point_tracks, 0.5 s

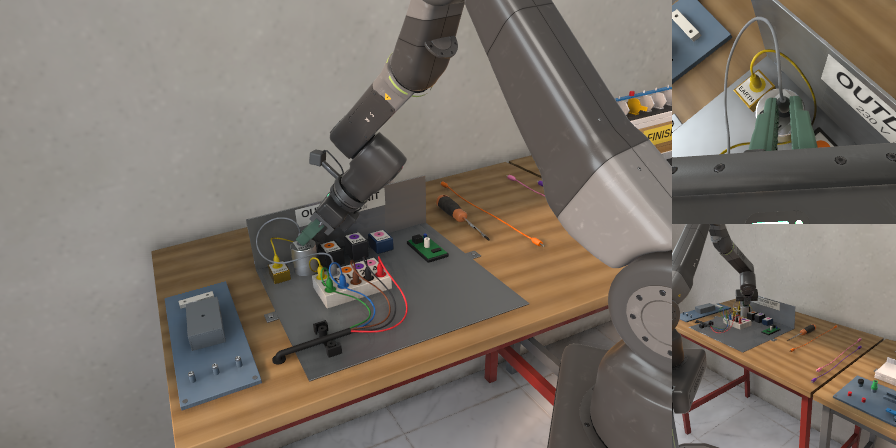R -60 24 1006, -61 59 53, 29 -46 84, 11. Base. Camera 1333, -10 -88 -46
0: (342.0, 197.8, 0.942)
1: (301.7, 238.9, 0.993)
2: (307.0, 231.5, 1.018)
base: (0.000, 0.000, 0.000)

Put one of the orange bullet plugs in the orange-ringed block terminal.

0: (343.0, 196.3, 0.939)
1: (301.6, 239.9, 0.984)
2: (309.5, 228.9, 1.022)
